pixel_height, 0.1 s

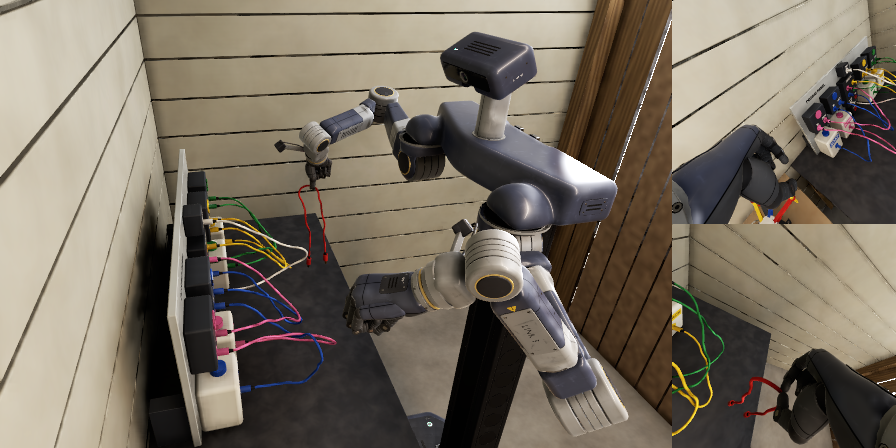R -57 656 1339, 0 100 0, 4 0 100, 0, tips 18 37 107, 20 53 108, 6 45 64, -10 42 57, -22 41 52. L 58 503 553, -17 96 22, 95 22 -20, 12, tips 15 -28 124, 16 -66 125, 6 -44 75, -10 -40 66, -21 -39 59. Base. Camera 1014, 1 51 86, 100 -2 0

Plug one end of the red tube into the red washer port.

R312187358t501505498i501495498m500500500r499499500l500500500 L365323511500500500499t500500500i500500500m500500500r500500499l501500499 B500500500
